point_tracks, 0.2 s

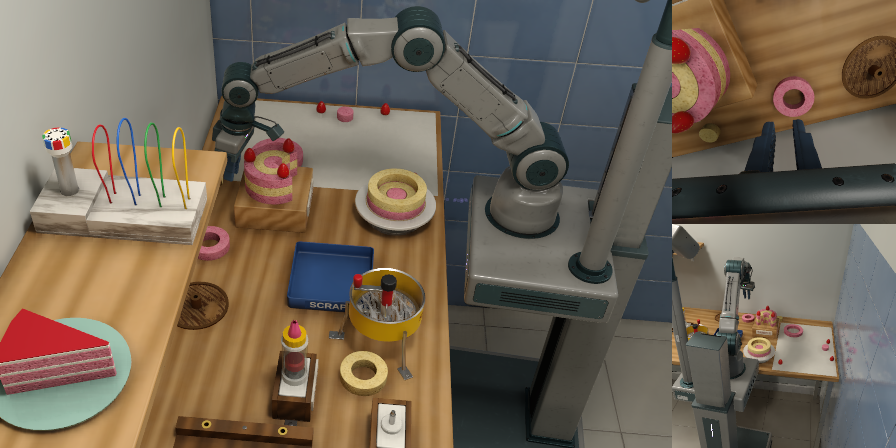R -225 -113 1682, -17 71 68, -27 63 -73, 18. Base. Camera 2095, 3 -75 -66
0: (235.3, 125.9, 1.601)
1: (233.6, 165.3, 1.696)
2: (227.1, 175.5, 1.669)
base: (0.000, 0.000, 0.000)

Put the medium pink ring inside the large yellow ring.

0: (229.6, 136.7, 1.620)
1: (228.9, 175.3, 1.715)
2: (223.0, 185.8, 1.687)
